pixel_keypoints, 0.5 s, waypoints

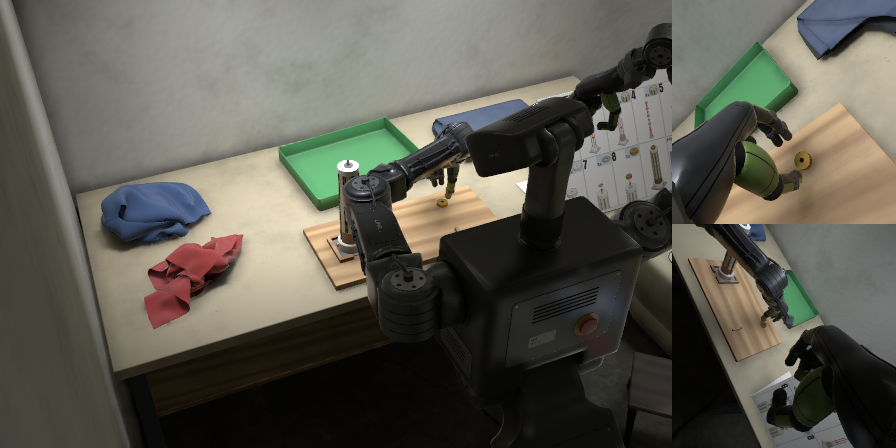R 509 -195 1596, 5 79 62, -83 -32 47, 18, tips 17 23 107, 17 70 108, 7 43 74, -10 40 66, -22 39 59. L 256 -88 1894, 4 79 62, 33 57 -75, 39, tips 15 -20 124, 24 -74 125, 6 -74 125, -10 -41 66, -22 -39 60. Base. Camera 1180, -4 -79 -62

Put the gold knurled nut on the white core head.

R759275500t500499500i500500500m500500500r500500500l500500499 L606404514609475515600457512t500501500i500501500m500500500r500500500l500500500 B500500500
